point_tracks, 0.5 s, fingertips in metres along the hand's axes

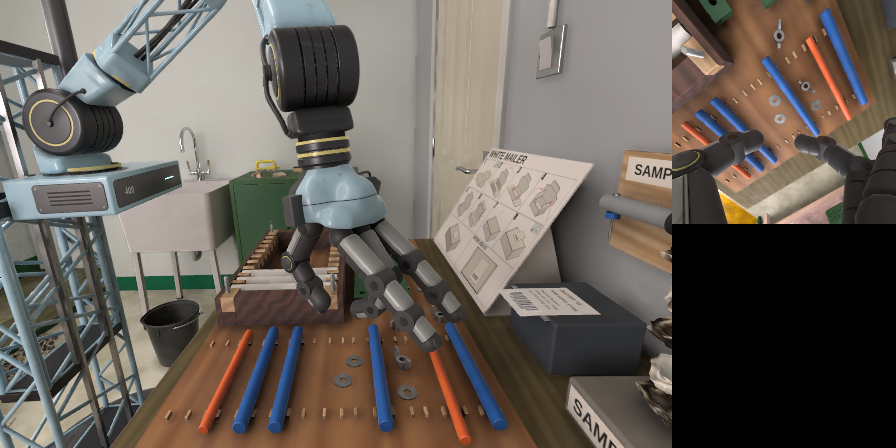R 10 105 425, 13 97 20, 75 4 -65, 37, tips 0 -37 162, 30 125 157, 0 23 160, -30 125 157. Camera 322, -5 -96 -27
0: (330.8, 213.0, 0.401)
1: (326.3, 304.7, 0.444)
2: (362.5, 314.0, 0.406)
3 thumb: (0.000, -0.037, 0.162)
4 index: (0.030, 0.125, 0.157)
5 middle: (0.000, 0.023, 0.160)
6 ring: (-0.030, 0.125, 0.157)

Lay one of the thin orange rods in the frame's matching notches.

0: (285.7, 224.7, 0.408)
1: (290.8, 316.7, 0.442)
2: (318.0, 320.0, 0.421)
3 thumb: (0.000, -0.024, 0.158)
4 index: (0.030, 0.125, 0.156)
5 middle: (0.000, 0.019, 0.161)
